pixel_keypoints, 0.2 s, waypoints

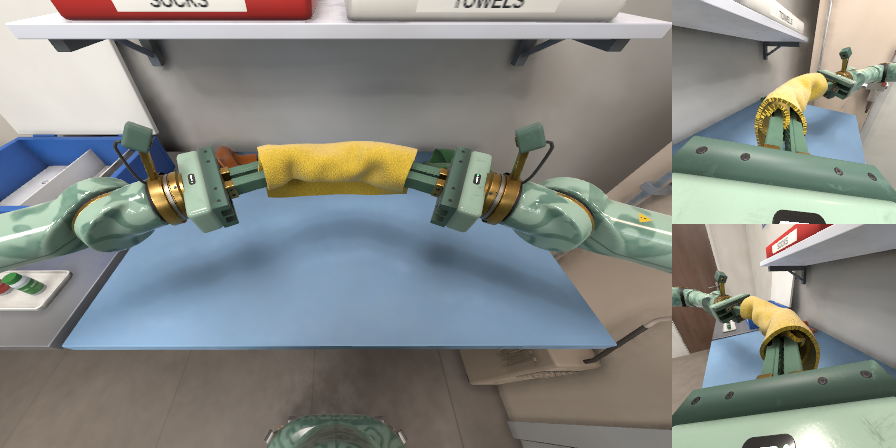R 88 -82 339, -90 -34 27, 43 -79 43, 4. L -91 -81 337, 90 -33 28, 43 80 -43, 5. Base. Head 0 50. Camera 1230, 0 -64 -77

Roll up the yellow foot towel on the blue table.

R640453514554426514558411497 L356453513442428516438412498
